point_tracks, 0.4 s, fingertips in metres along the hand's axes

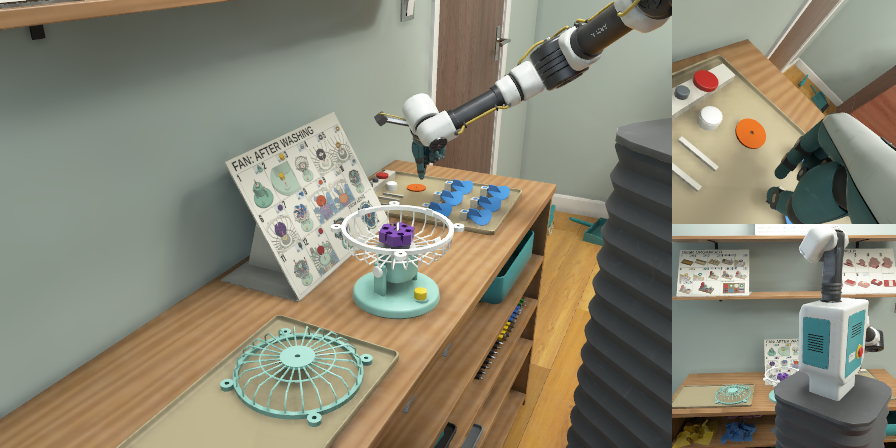R 225 -136 1608, 5 88 48, 33 -47 82, 2, tips 14 35 124, 16 59 125, 6 43 75, -10 40 66, -22 39 59. Base. Camera 627, -2 -91 -41
0: (422.3, 127.2, 1.550)
1: (420.5, 172.7, 1.599)
2: (422.3, 169.3, 1.617)
3 thumb: (0.014, 0.035, 0.124)
4 index: (0.016, 0.059, 0.125)
5 middle: (0.006, 0.043, 0.075)
6 ring: (-0.010, 0.040, 0.066)
7 little: (-0.022, 0.039, 0.059)
base: (0.000, 0.000, 0.000)

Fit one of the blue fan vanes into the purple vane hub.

0: (422.4, 127.3, 1.552)
1: (420.6, 172.7, 1.600)
2: (422.4, 169.4, 1.618)
3 thumb: (0.015, 0.034, 0.125)
4 index: (0.016, 0.060, 0.125)
6 ring: (-0.010, 0.040, 0.067)
base: (0.089, 0.064, -0.111)
